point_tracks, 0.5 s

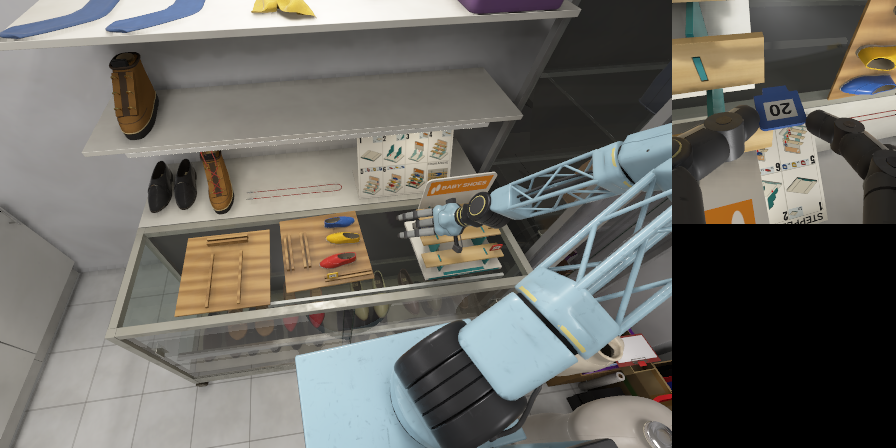R 312 8 1075, -33 16 93, -94 -1 -33, 37, tips 0 -32 175, 30 95 176, 0 28 178, -30 94 176. Base. Head -12 53. Camera 1961, 0 -60 -80
0: (448.3, 219.5, 0.964)
1: (432.0, 225.4, 1.085)
2: (418.1, 225.3, 1.066)
3: (0.000, -0.032, 0.175)
4: (0.030, 0.095, 0.176)
5: (0.000, 0.028, 0.178)
6: (-0.030, 0.094, 0.176)
base: (0.000, 0.000, 0.000)
head: (-0.205, 0.930)

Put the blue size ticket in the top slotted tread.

0: (484.9, 200.6, 0.954)
1: (462.5, 208.4, 1.072)
2: (452.6, 208.2, 1.058)
3: (0.000, -0.026, 0.174)
5: (0.000, 0.018, 0.175)
